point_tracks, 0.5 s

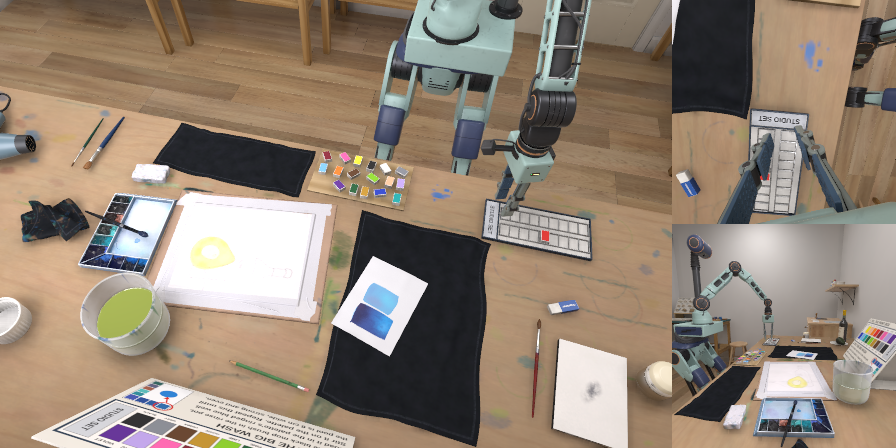R 392 -54 1056, 2 55 84, -10 -83 55, 38. Base. Camera 936, -2 -55 -84
0: (521.2, 165.5, 0.956)
1: (508.6, 209.8, 1.040)
2: (501.0, 189.6, 1.072)
base: (0.000, 0.000, 0.000)

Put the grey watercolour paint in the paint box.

0: (467.3, 142.2, 0.994)
1: (463.3, 185.6, 1.080)
2: (448.8, 168.6, 1.109)
